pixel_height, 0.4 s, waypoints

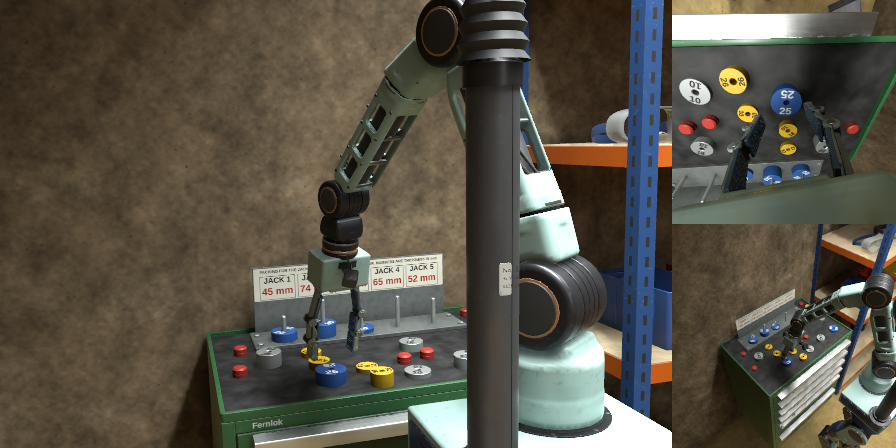R -18 371 1114, -10 98 19, -88 0 -47, 70. Base. Camera 440, 0 13 99, 100 3 0

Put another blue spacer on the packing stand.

R330349062499500500500 B500500500
